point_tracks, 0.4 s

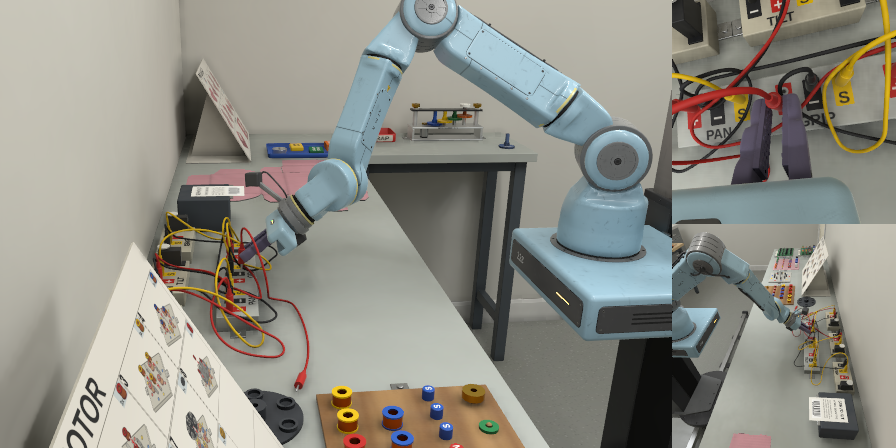R -151 46 1170, -80 59 10, -13 -33 93, 10. Base. Camera 511, 2 -94 -33
0: (302.4, 208.0, 1.158)
1: (246.8, 253.3, 1.156)
2: (246.6, 246.7, 1.184)
base: (0.000, 0.000, 0.000)

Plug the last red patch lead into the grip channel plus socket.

0: (293.6, 213.2, 1.158)
1: (238.0, 257.3, 1.160)
2: (238.0, 252.9, 1.179)
